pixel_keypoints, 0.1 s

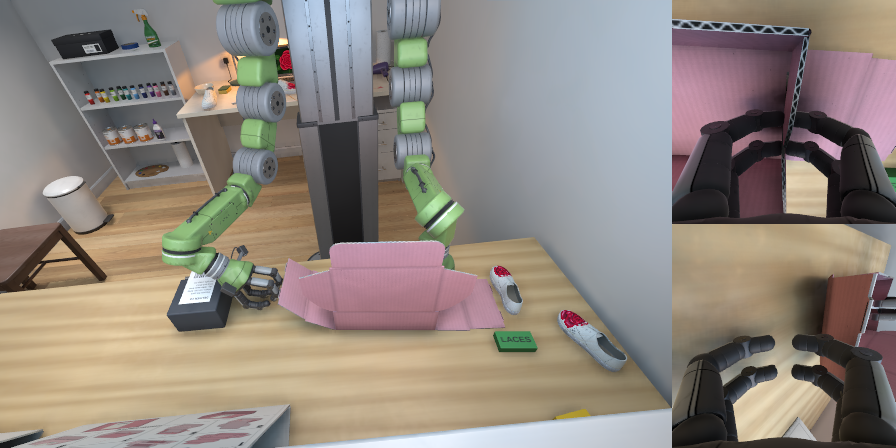R -155 185 812, 75 53 39, 66 -55 -52, 16, tips 18 -16 130, 18 16 130, -18 15 130, -18 -15 130. L 226 182 782, 8 80 59, 100 -5 -8, 0, tips 19 9 130, 18 -6 130, -18 -7 130, -18 8 131. Base. Camera 683, -9 -76 -64

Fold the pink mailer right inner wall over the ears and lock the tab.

R414573501450611502459600496t500497500i500503500m500504500r500497500 L595557502594609502586609502t500496498i500505497m500508495r500490494 B500500500
